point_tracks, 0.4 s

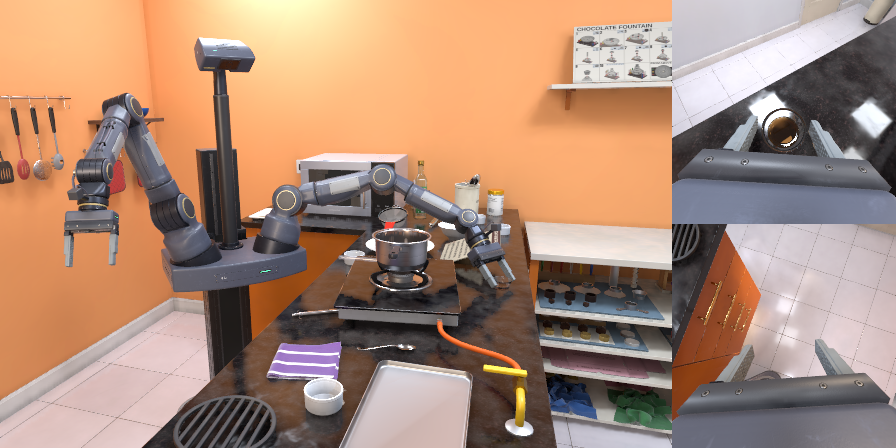R -589 89 1184, 5 98 -19, -99 4 -10, 88. L 517 176 1535, 39 82 -41, -84 14 -52, 74. Base. Camera 1430, -1 -97 -24
0: (91.8, 211.4, 1.208)
1: (113.1, 259.1, 1.190)
2: (66.1, 261.1, 1.179)
10: (481.2, 247.0, 1.584)
11: (490.7, 282.7, 1.510)
12: (510.9, 276.6, 1.559)
base: (0.000, 0.000, 0.000)

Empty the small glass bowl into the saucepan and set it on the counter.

0: (91.7, 211.4, 1.208)
1: (113.1, 259.1, 1.190)
2: (66.0, 261.1, 1.179)
10: (481.2, 246.8, 1.583)
11: (491.8, 282.1, 1.512)
12: (509.9, 276.7, 1.556)
